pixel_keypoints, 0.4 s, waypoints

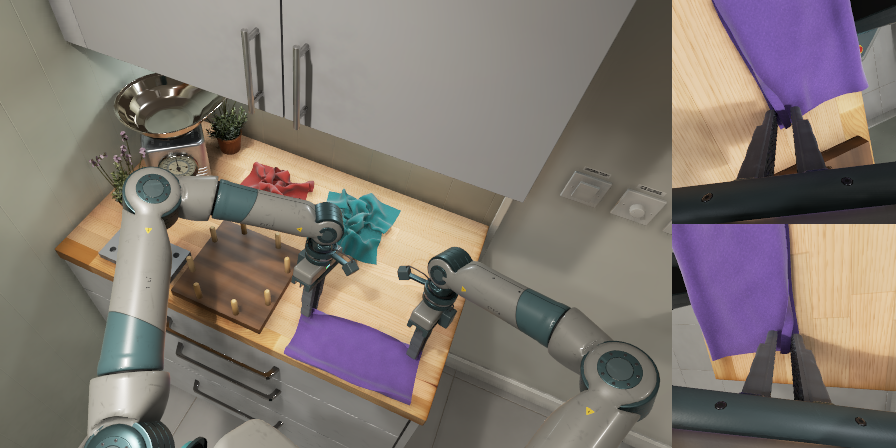R 182 285 1144, -17 77 62, 60 -42 68, 18. L -63 198 1191, -16 77 62, -53 46 -71, 18. Base. Camera 1092, 6 -61 -79

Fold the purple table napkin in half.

R595624503576683503584669503 L483561502470621503479608503 B500500500
